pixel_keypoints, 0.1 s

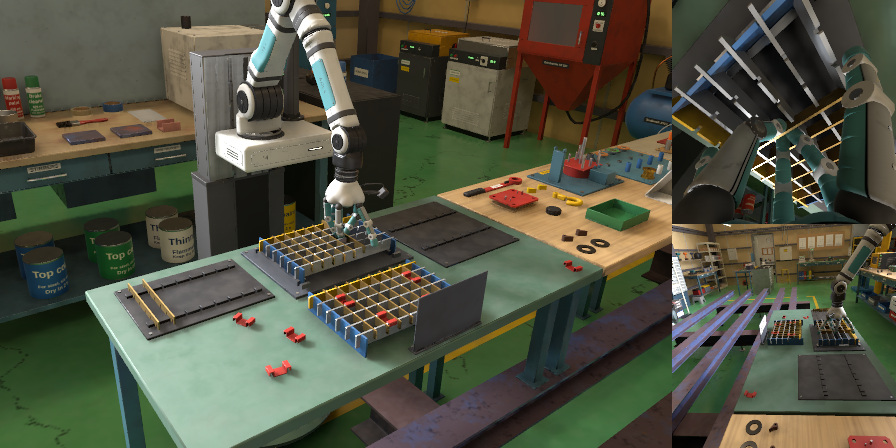R 17 23 1526, -6 92 39, -81 18 -55, 2, tips 0 -9 147, 96 -31 142, 6 6 148, -6 7 148, -96 -31 141. Base. Camera 703, 3 -91 -41

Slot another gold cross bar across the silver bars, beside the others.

R508448500510510501501512498t500499500i500500499m500501500r500501500l500500500 B500500500
